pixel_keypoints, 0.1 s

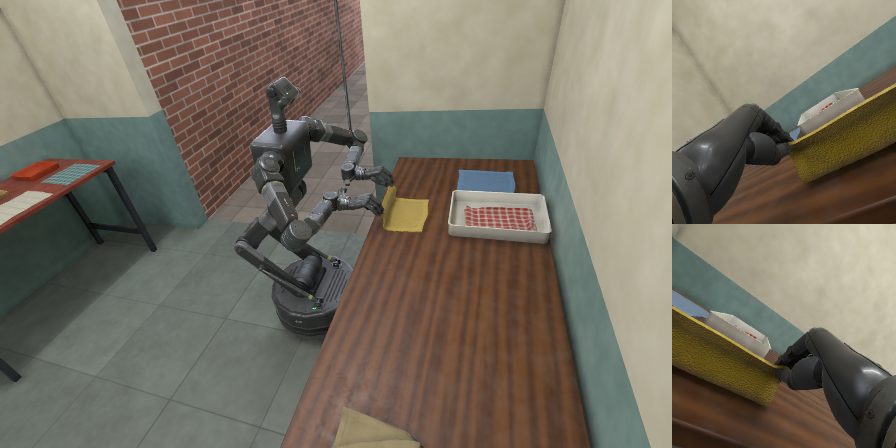R 193 -58 1585, 81 56 17, 51 -55 -66, 0, tips 16 41 125, 22 52 126, 4 52 126, -12 47 122, -27 49 109. L 261 -189 1747, 79 61 8, -50 56 66, 0, tips 16 -44 124, 22 -52 126, 2 -47 125, -12 -46 122, -28 -49 109. Base. Camera 986, -13 -80 -58

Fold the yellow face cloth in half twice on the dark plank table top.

R525452491545479494547475494t504536481i496477489m501488493r500500500l499500500 L538413492554440495557436495t504466481i497523490m503508496r500500500l500500500
